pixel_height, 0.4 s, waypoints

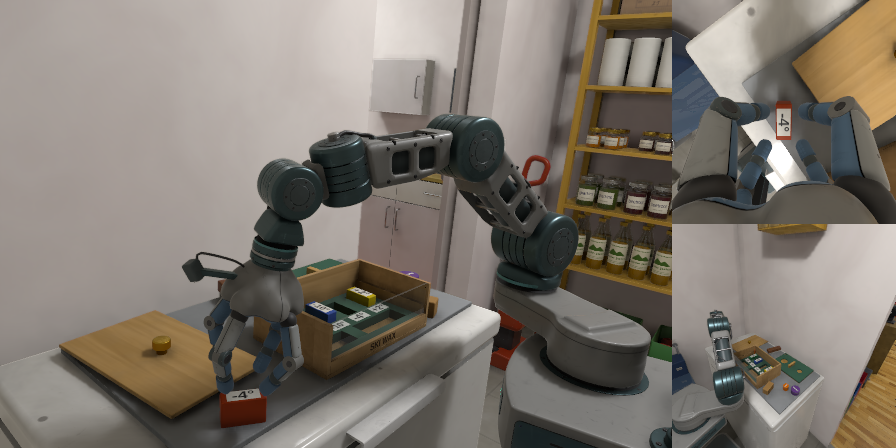R -103 375 613, -19 98 -6, 45 14 88, 57, tips 0 -38 158, 38 0 157, 0 38 157, -38 0 157. Base. Camera 465, 2 25 97, 100 -6 0

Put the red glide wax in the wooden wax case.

R244386063500500501499t500500500i500500500m500500500r500500500 B500500500
